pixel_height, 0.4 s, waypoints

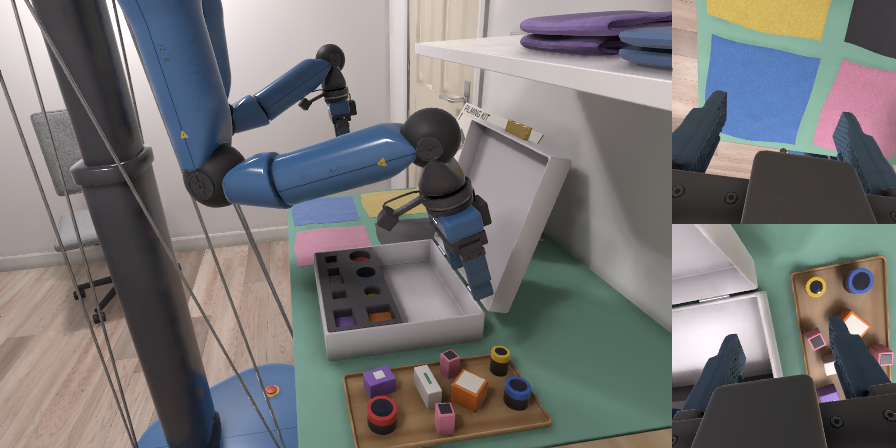R 177 357 554, 30 95 4, 12 1 -99, 74. L 2 315 1169, 10 99 1, 12 0 -99, 94. Base. Camera 517, -3 43 90, 100 6 0

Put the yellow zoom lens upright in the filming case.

R490315109496500525492 L343144203 B500500500
